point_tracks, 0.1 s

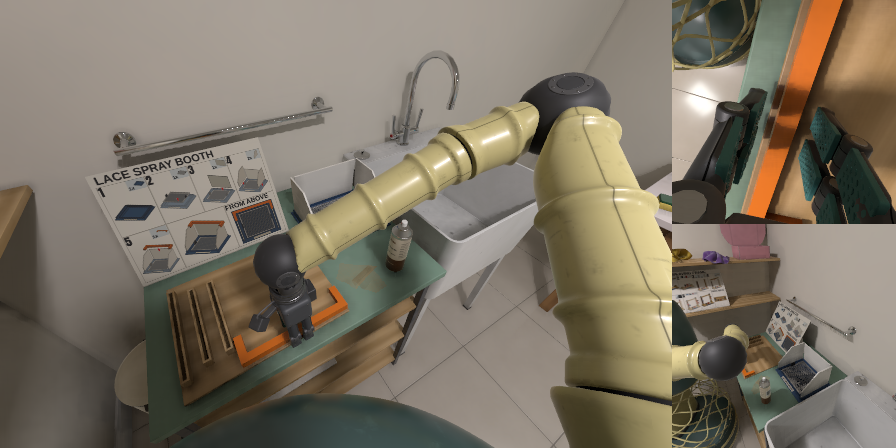R -87 228 577, 0 73 68, -52 -58 62, 40. Base. Camera 599, 0 -73 -68
0: (289.1, 296.6, 0.494)
1: (301.8, 337.1, 0.558)
2: (290.2, 314.7, 0.595)
base: (0.000, 0.000, 0.000)

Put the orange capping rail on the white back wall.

0: (289.9, 300.0, 0.503)
1: (302.3, 339.5, 0.566)
2: (290.9, 317.2, 0.604)
